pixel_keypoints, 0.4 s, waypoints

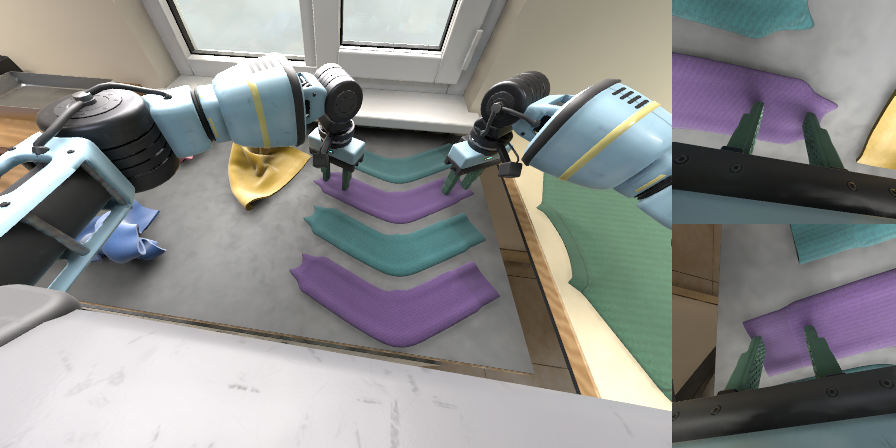R 292 -91 543, 0 54 84, -94 29 -18, 45. L 0 -108 554, 0 54 84, -84 -46 29, 45. Base. Head 9 57. Camera 589, 0 -54 -84

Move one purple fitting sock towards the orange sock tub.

R644384507627440504607450507 L501375505490429502510443507 B500500500 E500500
